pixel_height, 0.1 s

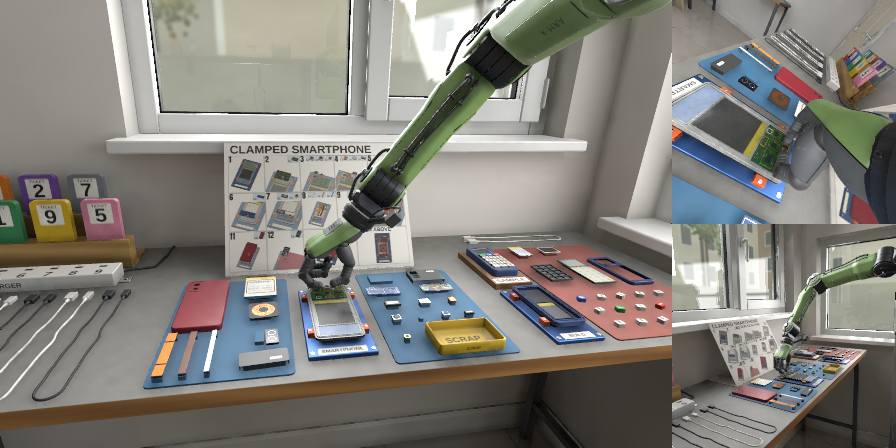R -12 356 664, 0 100 0, -99 0 -17, 4, tips 18 33 106, 18 61 108, 7 44 74, -10 40 66. Base. Camera 375, 1 32 95, 100 -2 0

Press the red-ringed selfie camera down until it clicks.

R325275046500500500501t500500500i500500500m500500500r500500499 B500500500
